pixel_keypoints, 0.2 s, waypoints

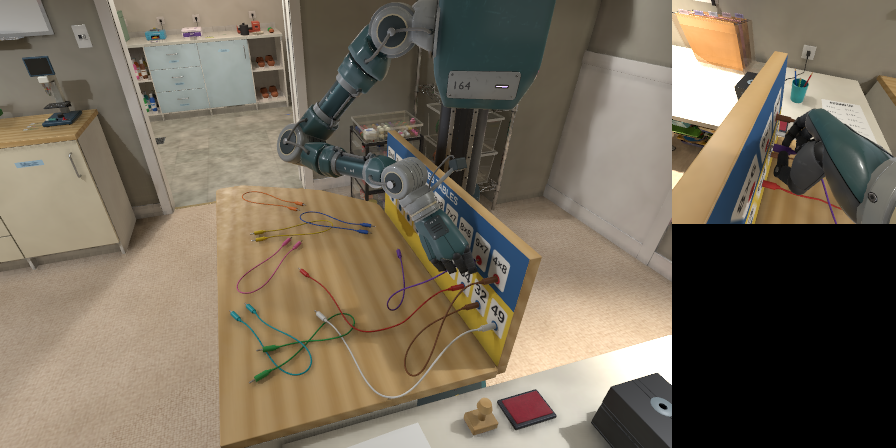R 266 87 789, 52 67 53, 16 54 -83, 1, tips 17 35 106, 19 56 108, 6 45 63, -10 43 56, -22 42 51. Base. Camera 689, -4 -84 -55

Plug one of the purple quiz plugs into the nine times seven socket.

R609504500628559497632565504t501507498i501494496m500500500r500500500l501499500 B500500500
